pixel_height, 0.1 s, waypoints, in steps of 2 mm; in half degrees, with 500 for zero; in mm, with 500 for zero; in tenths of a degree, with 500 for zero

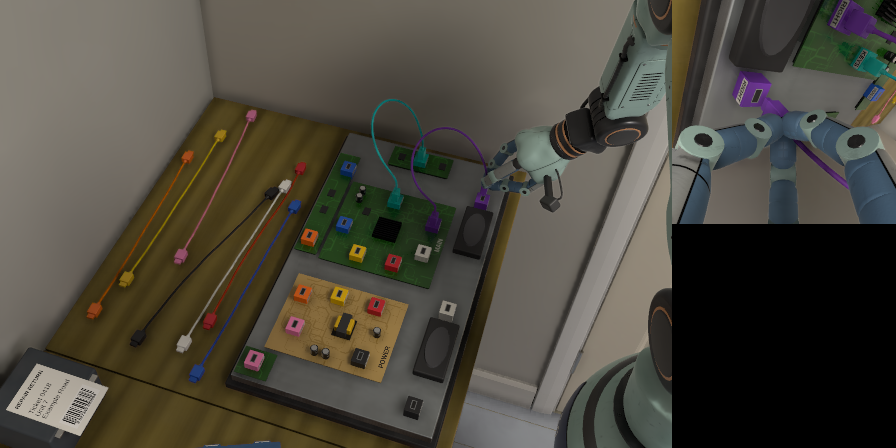R 263 989 936, -57 79 23, -70 -61 36, 0, tips 0 -8 146, 7 2 147, -7 3 147. Base. Camera 1907, 0 76 65, 100 0 0

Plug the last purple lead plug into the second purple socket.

R490180456500502499501t500504498i490497495m509496495 B500501500
